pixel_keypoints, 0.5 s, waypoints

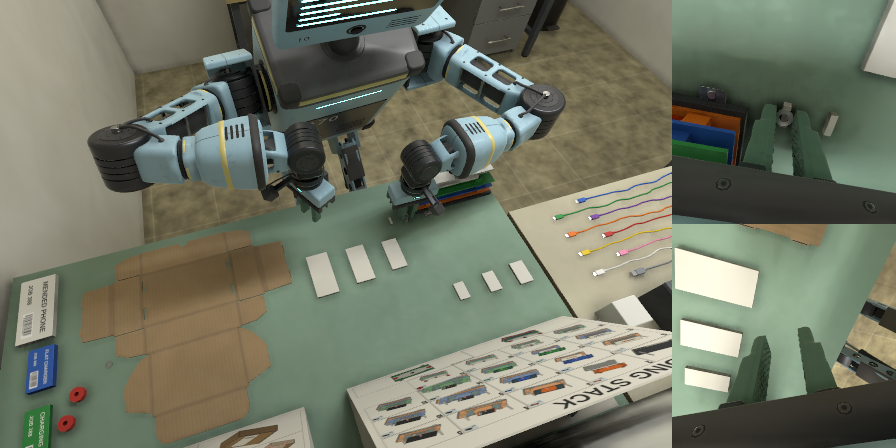R -57 -28 876, 0 52 85, -72 -59 37, 26. L 184 -27 1012, 0 52 85, -96 25 -15, 15. Base. Camera 867, 0 -52 -85

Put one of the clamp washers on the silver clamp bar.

L579425460566472464576468463 B500500500
